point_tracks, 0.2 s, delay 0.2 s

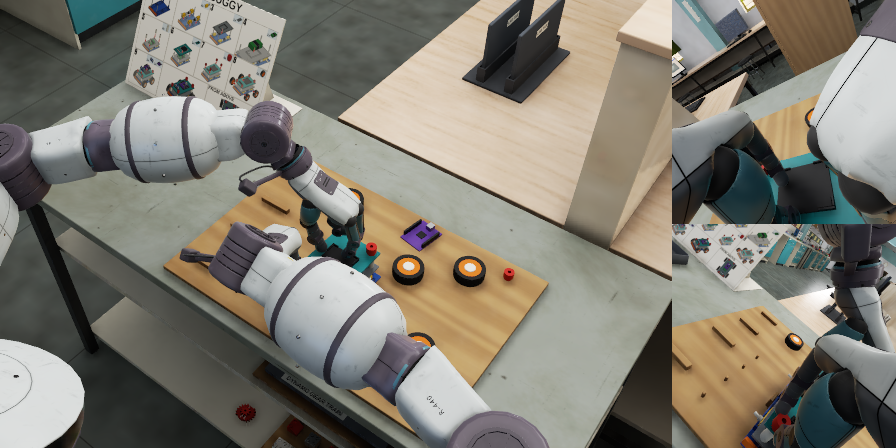R -99 102 1306, 3 64 77, 36 -72 59, 3, tips 16 40 153, 26 72 155, 9 56 79. L -3 41 1363, 3 70 72, -95 -21 24, 14, tips 21 -34 153, 23 -82 155, 9 -55 93. Base. Camera 1905, 0 -69 -72
0: (271.5, 238.5, 1.214)
1: (275.0, 287.0, 1.299)
2: (280.6, 276.6, 1.313)
3: (0.016, 0.040, 0.153)
4: (0.026, 0.072, 0.155)
5: (0.009, 0.056, 0.079)
10: (330.9, 197.9, 1.278)
11: (324.4, 243.9, 1.368)
12: (342.1, 248.0, 1.359)
13: (0.021, -0.034, 0.153)
14: (0.023, -0.082, 0.155)
15: (0.009, -0.055, 0.093)
base: (0.000, 0.000, 0.000)

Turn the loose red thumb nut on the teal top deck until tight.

0: (273.1, 239.0, 1.217)
1: (276.2, 288.1, 1.301)
2: (282.3, 276.7, 1.316)
3: (0.017, 0.038, 0.153)
4: (0.026, 0.073, 0.154)
5: (0.009, 0.055, 0.080)
10: (333.1, 203.7, 1.288)
11: (323.6, 248.3, 1.378)
12: (343.8, 253.2, 1.370)
14: (0.021, -0.093, 0.156)
